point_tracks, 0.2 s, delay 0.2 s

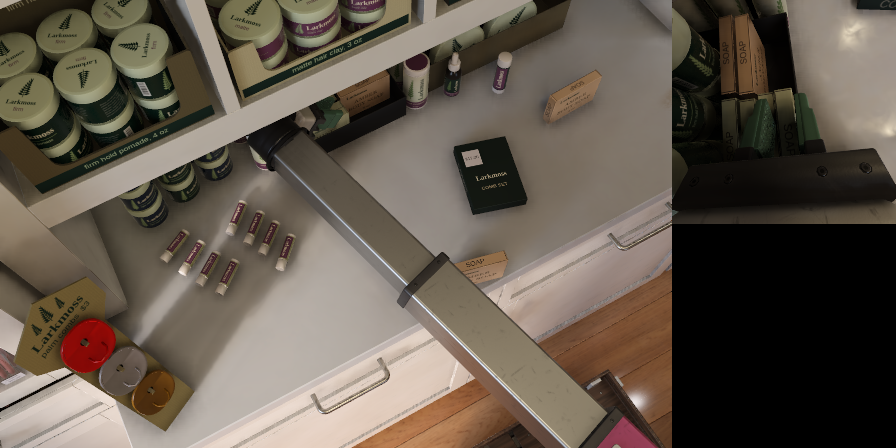R -13 -205 1266, 74 -8 66, 46 78 -42, 23. Camera 2041, -8 -44 -89
0: (275.7, 109.3, 1.187)
1: (322.6, 103.1, 1.276)
2: (333.3, 119.7, 1.257)

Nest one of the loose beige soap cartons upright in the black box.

0: (275.5, 106.9, 1.181)
1: (321.8, 99.7, 1.271)
2: (334.2, 118.9, 1.250)
